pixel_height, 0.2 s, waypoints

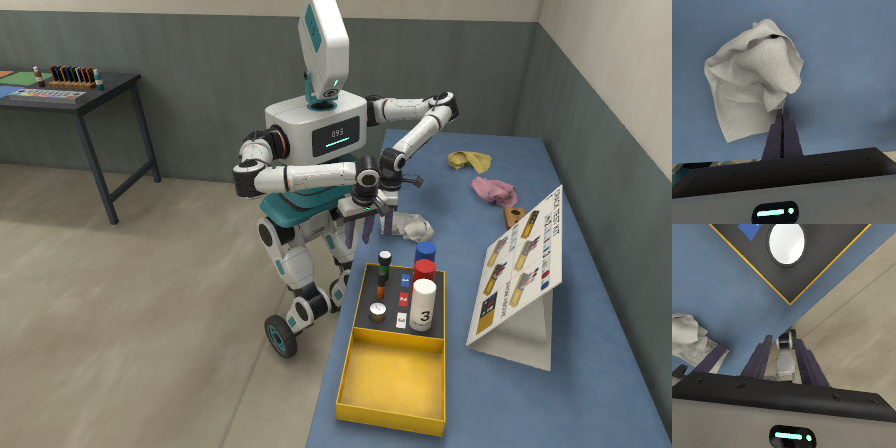R 50 796 1064, -8 98 19, -91 0 -42, 43. L 158 874 1223, 0 100 0, -11 0 -99, 2. Base. Camera 888, -1 57 82, 100 1 0

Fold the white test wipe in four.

R356240092 L387228018500500500502 B500500500
